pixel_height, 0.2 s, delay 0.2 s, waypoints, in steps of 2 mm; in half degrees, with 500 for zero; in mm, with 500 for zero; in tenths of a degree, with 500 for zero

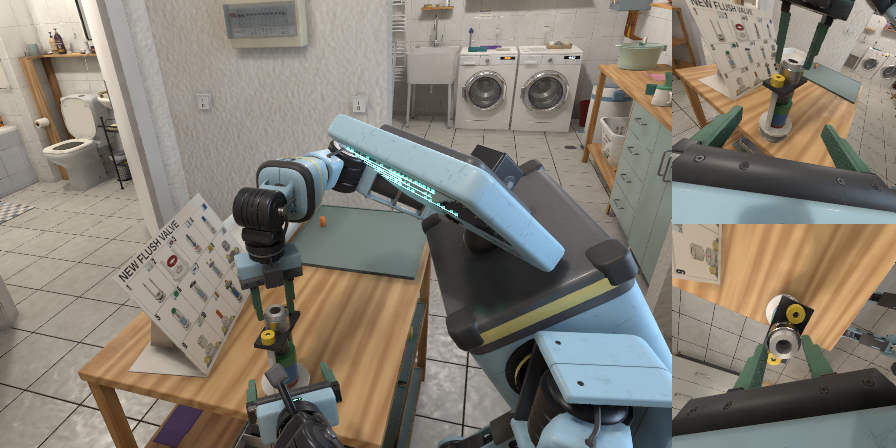R -144 526 668, 0 100 -1, 94 0 34, 48. L -109 568 534, -24 30 92, 97 -2 25, 110. Base. Camera 1553, -3 47 88, 100 6 0

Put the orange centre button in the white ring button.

R273284533500500500500 L288378493500500500500 B500500500
